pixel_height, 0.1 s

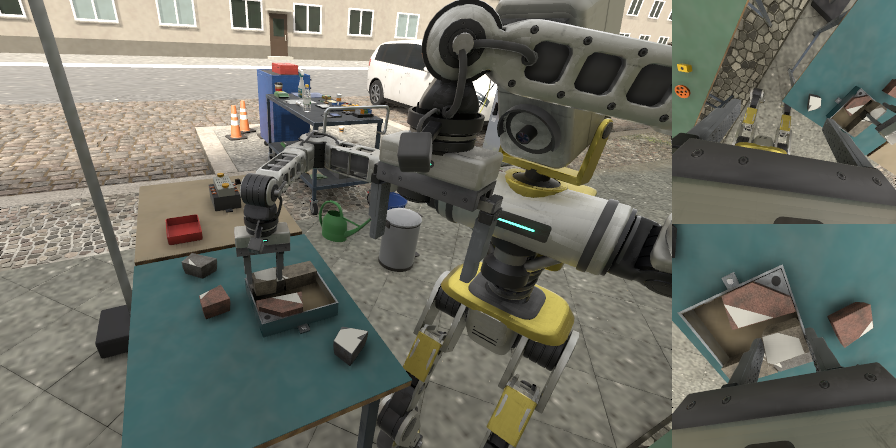R -139 481 621, -1 100 0, -96 -1 -29, 55. L 107 209 335, 0 100 0, -73 0 68, 110. Base. Camera 582, 2 48 88, 100 -5 0

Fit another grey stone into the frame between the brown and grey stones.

R264278091500501500490 L419246373 B500500500
